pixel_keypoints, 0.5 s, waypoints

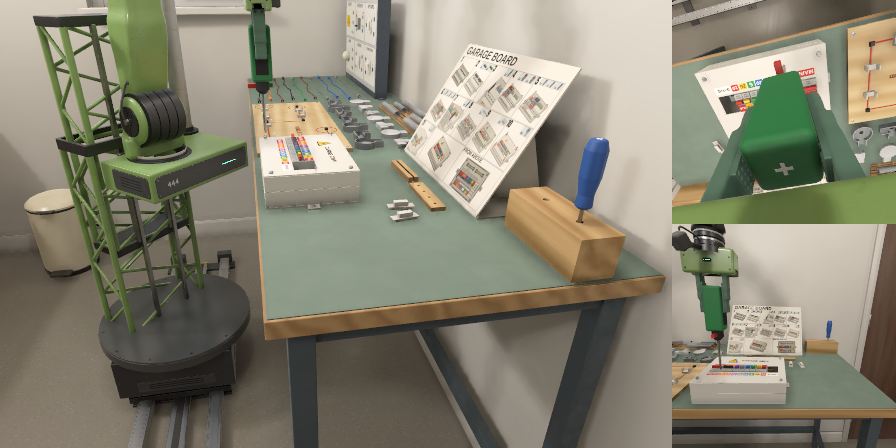R -155 -342 951, 0 90 44, -21 -43 88, 41. Base. Camera 377, 0 -90 -45

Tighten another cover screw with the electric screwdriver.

R419155539424250543422246533 B500500500
